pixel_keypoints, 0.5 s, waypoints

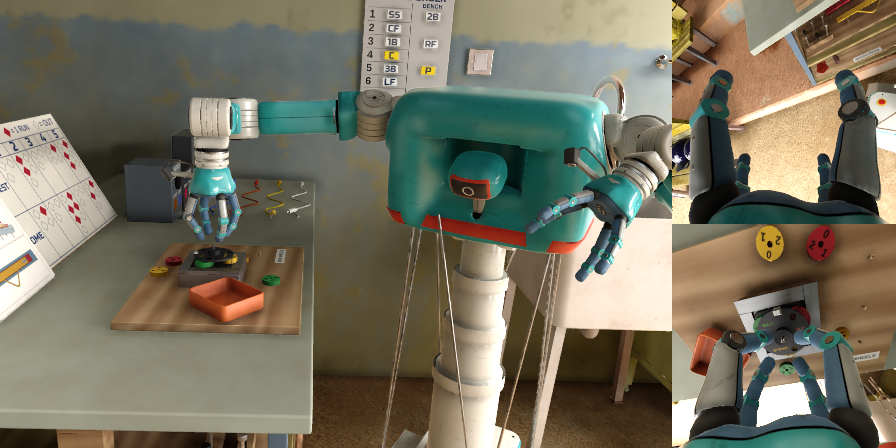R -231 15 1069, -4 96 28, 83 -13 55, 35, tips 0 -24 124, 24 0 123, 0 24 123, -24 0 123. L 335 31 834, -73 68 -2, -36 -36 86, 126, tips 0 73 123, 73 0 123, 0 -73 123, -73 0 123. Base. Camera 431, 5 -96 -28

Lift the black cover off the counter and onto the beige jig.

R377440508t500500500i500500500m500500500r500500500 B500500500
